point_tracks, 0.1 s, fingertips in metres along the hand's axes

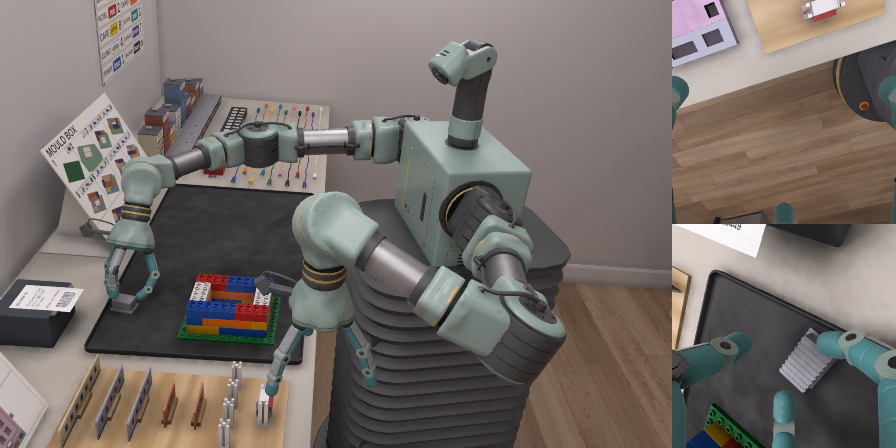R -442 139 1328, -16 99 -4, 12 6 99, 55, tips 0 -35 146, 31 18 147, -31 18 147. L -28 206 949, -7 87 48, -20 -49 85, 142, tips 0 82 147, 71 -41 147, -71 -41 147. Base. Camera 843, 8 -87 -48
0: (131.4, 233.1, 1.333)
1: (113.1, 291.2, 1.291)
2: (129.3, 289.6, 1.366)
3 thumb: (0.000, -0.035, 0.146)
4 index: (0.031, 0.018, 0.147)
5 middle: (-0.031, 0.018, 0.147)
10: (321.3, 295.8, 0.891)
11: (307.0, 328.0, 1.018)
12: (326.5, 402.0, 0.880)
13 thumb: (0.000, 0.082, 0.147)
14 index: (0.071, -0.041, 0.147)
15 middle: (-0.071, -0.041, 0.147)
base: (0.000, 0.000, 0.000)

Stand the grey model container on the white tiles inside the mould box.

0: (131.3, 234.9, 1.335)
1: (114.1, 292.9, 1.298)
2: (128.2, 291.4, 1.363)
3 thumb: (0.000, -0.031, 0.146)
4 index: (0.027, 0.016, 0.147)
5 middle: (-0.027, 0.015, 0.147)
